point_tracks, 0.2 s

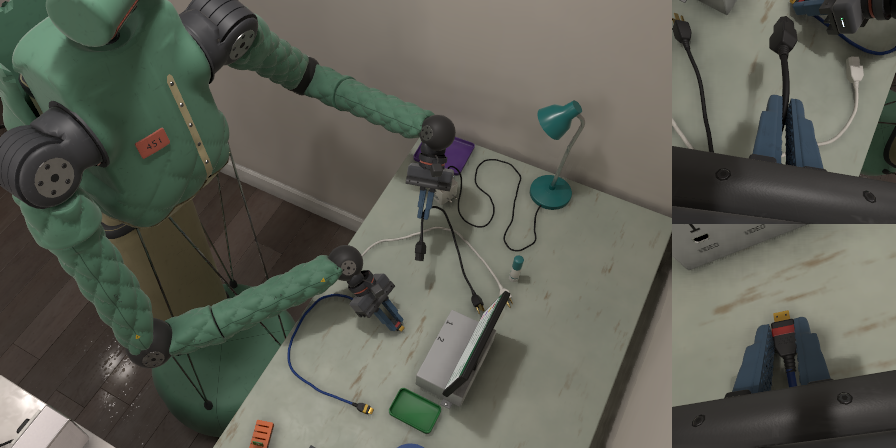R 148 249 1818, 60 74 30, -61 67 -42, 19. L 222 -26 1818, -13 95 28, -96 -19 19, 6. Camera 1663, -6 -57 -82
0: (365.5, 287.5, 1.782)
1: (398.0, 315.5, 1.826)
2: (389.1, 326.9, 1.810)
10: (430.5, 166.7, 1.784)
11: (417.6, 211.9, 1.820)
12: (427.6, 213.8, 1.816)

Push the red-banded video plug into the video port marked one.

0: (374.3, 284.9, 1.771)
1: (405.2, 314.8, 1.814)
2: (401.0, 320.7, 1.805)
10: (430.6, 166.7, 1.784)
11: (418.8, 212.0, 1.820)
12: (426.6, 213.5, 1.816)
